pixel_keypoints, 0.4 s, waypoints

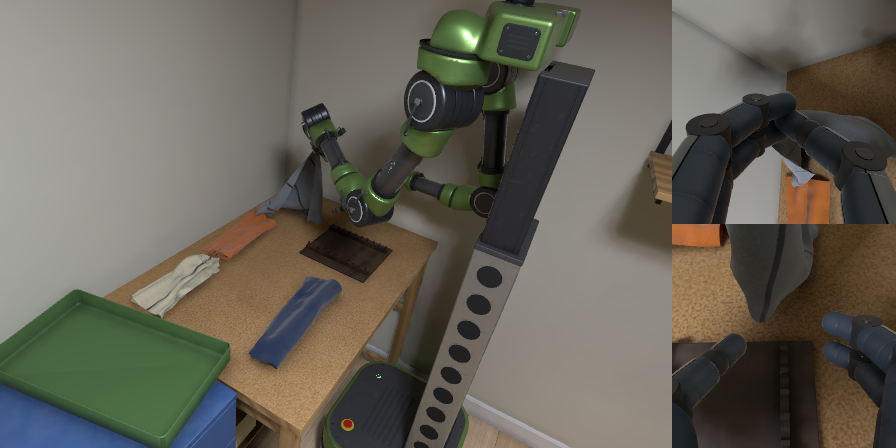R 18 -68 1662, -69 32 65, 47 -47 74, 54, tips 0 -36 146, 12 35 146, -12 35 146. L -55 -255 1576, -16 2 99, 55 83 8, 0, tips 0 2 144, 12 0 145, -12 -3 147. Base. Camera 939, 13 -84 -52

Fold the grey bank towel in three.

R514464499486486498498474503t500500500i500500500m500500500 L488381500t500480487i500516491m500518490 B500500500
